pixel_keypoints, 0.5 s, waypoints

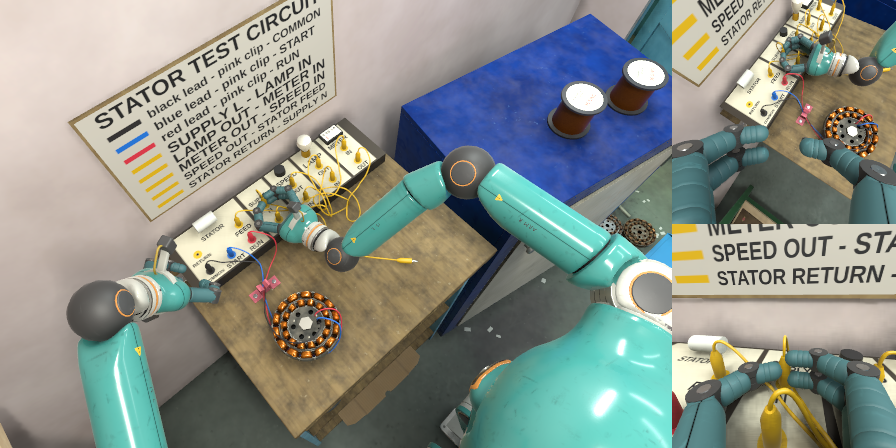R -167 -55 1038, -77 -50 40, 63 -72 30, 3, tips 0 -11 129, 12 9 131, -12 10 131. L -240 93 780, 17 -4 98, 94 31 -15, 29, tips 0 24 130, 12 -23 131, -12 -22 131. Base. Camera 942, -3 -46 -88

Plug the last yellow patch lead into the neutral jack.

R465499492417472488433448497t500486500i500513500m500517500 L319600501372588500345572501t500500500i500500500m500500500 B500500500
